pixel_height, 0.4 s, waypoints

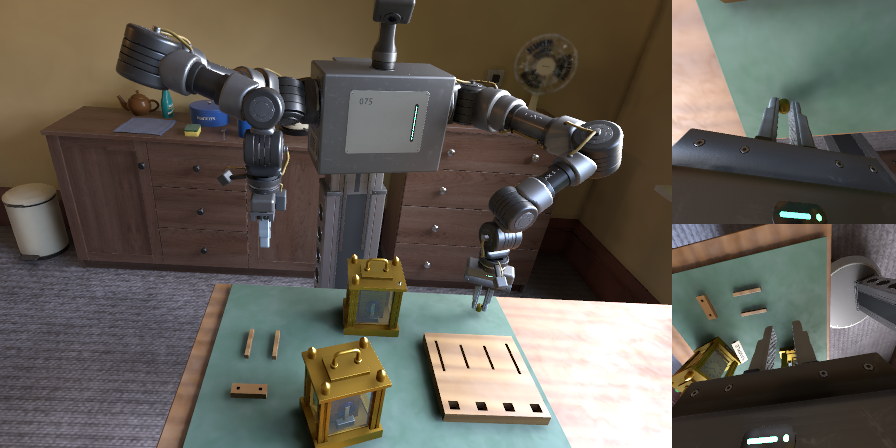R -120 526 835, 0 100 0, -5 0 100, 23. L 422 725 891, 0 100 0, -95 0 31, 15. Base. Camera 765, 3 50 87, 100 -7 0

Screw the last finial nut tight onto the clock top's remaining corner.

R264237238 L470288098500438500485 B500500500
